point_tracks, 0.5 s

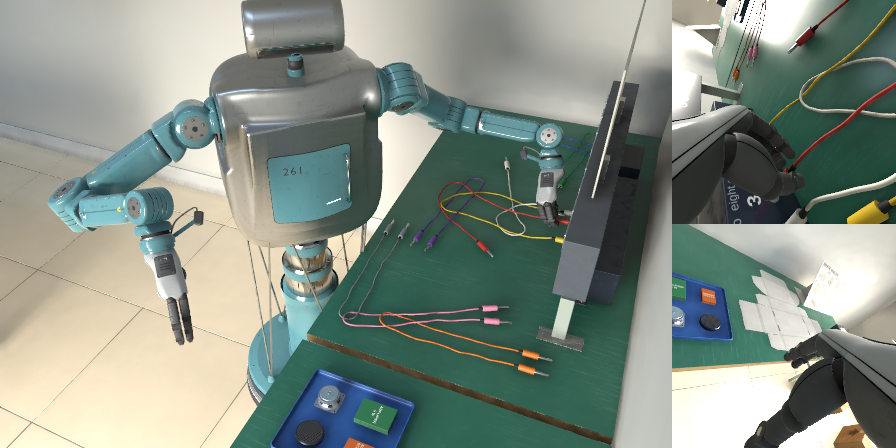R -296 177 1219, 4 79 62, 29 58 -76, 96, tips 15 -12 123, 21 106 124, 4 106 125. L 590 -17 1712, 42 75 52, 43 -66 61, 19, tips 15 -29 125, 21 -64 126, 4 -63 125. Base. Camera 1114, -4 -78 -62
0: (169.4, 268.3, 1.145)
1: (179.0, 294.2, 1.263)
2: (185.2, 335.8, 1.175)
3: (0.015, -0.012, 0.123)
4: (0.021, 0.106, 0.124)
5: (0.004, 0.106, 0.125)
10: (541.4, 182.4, 1.650)
11: (553.8, 212.1, 1.724)
12: (550.7, 221.6, 1.700)
13: (0.015, -0.029, 0.125)
14: (0.021, -0.064, 0.126)
15: (0.004, -0.063, 0.125)
base: (0.000, 0.000, 0.000)

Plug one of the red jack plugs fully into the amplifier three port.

0: (169.6, 268.2, 1.145)
1: (179.0, 294.2, 1.263)
2: (185.2, 335.8, 1.175)
10: (527.5, 180.1, 1.682)
11: (547.6, 211.6, 1.734)
12: (544.8, 219.6, 1.707)
13: (0.016, -0.029, 0.125)
14: (0.021, -0.064, 0.125)
